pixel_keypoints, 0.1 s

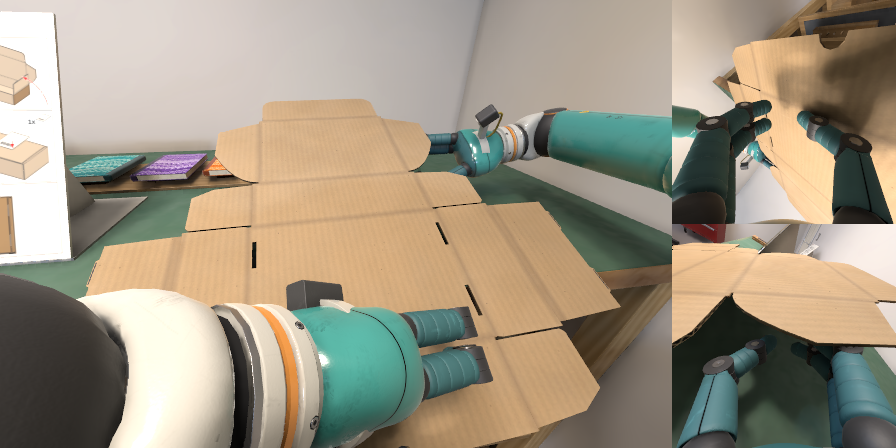R 123 -96 451, -97 22 13, -13 -86 49, 14, tips 0 -16 145, 12 15 146, -12 15 147. L 69 100 215, 64 24 73, -76 36 54, 28, tips 0 23 146, 12 -22 146, -12 -22 147. Base. Head -9 30. Camera 1051, 0 -87 -50

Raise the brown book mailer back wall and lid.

R633394506564432502559406507t500500500i500500500m500500499 L482714503554683507613673496t500502501i500500500m500500500 E501499
